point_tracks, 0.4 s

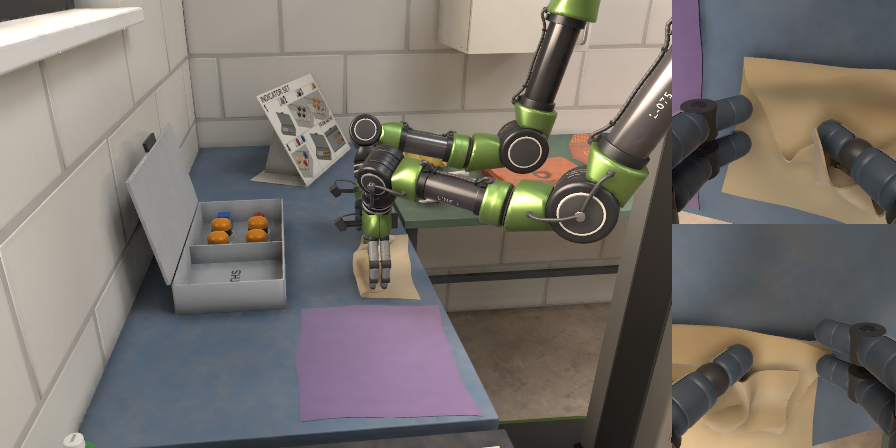R 70 17 1355, -1 81 59, -8 -59 81, 36, tips 0 -27 145, 12 26 147, -12 26 147. L 82 107 1147, 2 98 21, -7 -21 98, 37, tips 0 28 146, 12 -26 146, -12 -26 146. Base. Camera 594, -1 -91 -41
0: (366.2, 187.8, 1.284)
1: (365.5, 237.3, 1.333)
2: (362.8, 223.3, 1.377)
3: (0.000, -0.027, 0.145)
4: (0.012, 0.026, 0.147)
5: (-0.012, 0.026, 0.147)
10: (375.4, 218.1, 1.122)
11: (373.5, 272.0, 1.175)
12: (377.6, 280.4, 1.120)
13: (0.000, 0.028, 0.146)
14: (0.012, -0.026, 0.146)
15: (-0.012, -0.026, 0.146)
base: (0.000, 0.000, 0.000)

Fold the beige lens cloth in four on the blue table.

0: (377.5, 186.3, 1.293)
1: (376.0, 235.6, 1.341)
2: (372.9, 221.7, 1.387)
3: (0.000, -0.027, 0.146)
5: (-0.012, 0.027, 0.147)
10: (390.4, 220.9, 1.113)
11: (387.8, 275.2, 1.166)
12: (392.6, 283.8, 1.110)
14: (0.012, -0.027, 0.146)
15: (-0.012, -0.027, 0.146)
